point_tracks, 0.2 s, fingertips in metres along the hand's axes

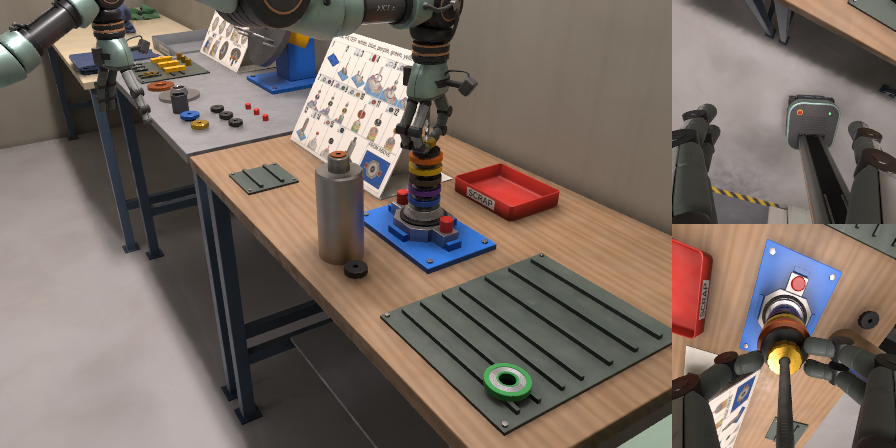R 155 -132 1025, 3 88 48, -60 40 -69, 35, tips 0 -27 129, 12 25 131, -12 25 130. L -434 -235 1234, 3 88 48, 76 29 -58, 126, tips 0 75 145, 12 -74 147, -12 -74 147. Base. Camera 550, -3 -88 -48
0: (428.5, 76.1, 0.967)
1: (433.3, 140.9, 1.044)
2: (417.3, 150.9, 1.006)
3 thumb: (0.000, -0.027, 0.129)
4 index: (0.012, 0.025, 0.131)
5 middle: (-0.012, 0.025, 0.130)
10: (112.4, 50.0, 1.176)
11: (145.1, 115.7, 1.191)
12: (105.3, 103.1, 1.276)
13 thumb: (0.000, 0.075, 0.145)
14 index: (0.012, -0.074, 0.147)
15 middle: (-0.012, -0.074, 0.147)
base: (0.000, 0.000, 0.000)

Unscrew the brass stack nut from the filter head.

0: (428.3, 76.2, 0.967)
1: (433.3, 141.0, 1.044)
2: (417.0, 151.0, 1.006)
5 middle: (-0.012, 0.026, 0.130)
